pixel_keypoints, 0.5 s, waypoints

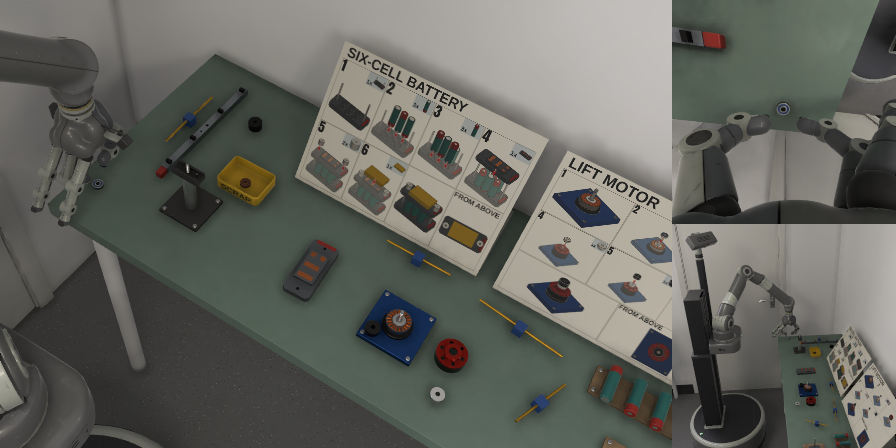R -469 -101 1417, -10 57 81, -45 70 -55, 31, tips 0 -28 158, 30 124 157, 0 26 160, -30 125 157. Camera 1984, 10 -57 -81

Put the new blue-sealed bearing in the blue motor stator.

R252382525271426524254455522t500500500i500500500m500500500r500500500
